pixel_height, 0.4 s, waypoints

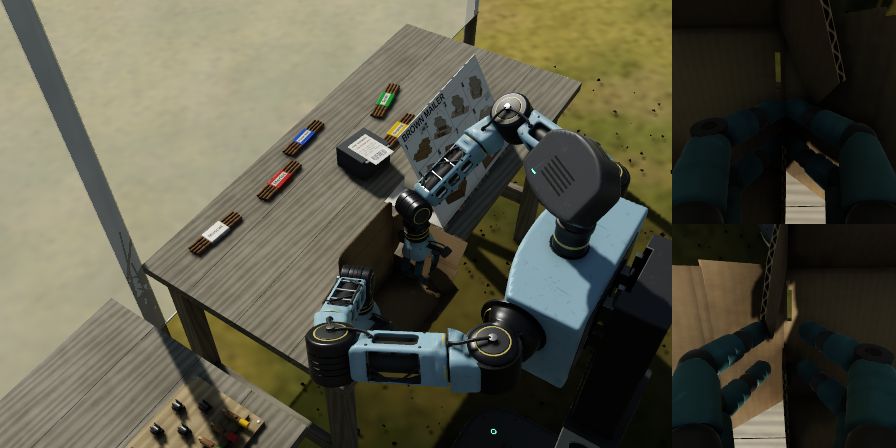R 139 1444 1114, 12 99 -9, -60 0 -80, 22, tips 19 -19 131, 19 19 131, -19 19 131, -19 -19 131. L -11 1457 927, 5 100 -4, -61 0 -79, 0, tips 19 8 129, 19 -6 128, -19 -7 131, -19 7 131. Base. Camera 1495, -4 75 67, 100 6 0

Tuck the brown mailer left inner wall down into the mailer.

R421271051500500500487t500507500i500493500m500492500r500507500 L364339037500500500501t500493497i500510495m500517492r500483492 B500500500
